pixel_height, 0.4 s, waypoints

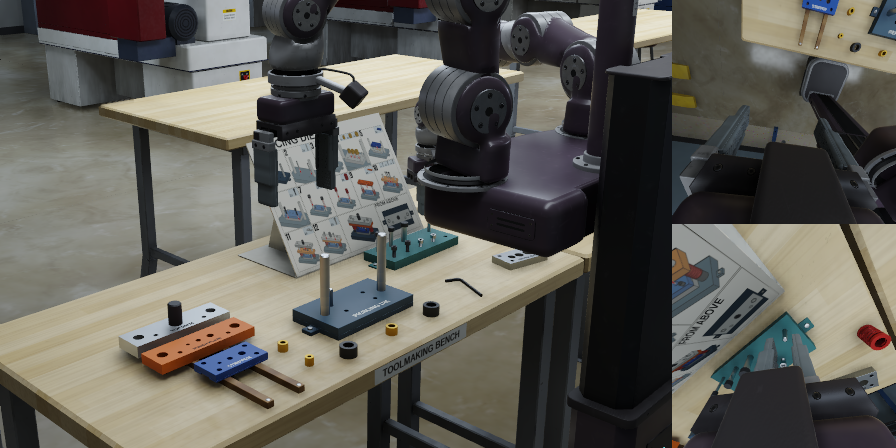R 211 660 1996, 0 100 0, 96 0 27, 24. L -51 345 1136, 0 100 0, 69 0 72, 94. Base. Camera 736, 0 33 94, 100 0 0

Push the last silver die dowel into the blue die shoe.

R428217055 L297186390500500500500 B500500500
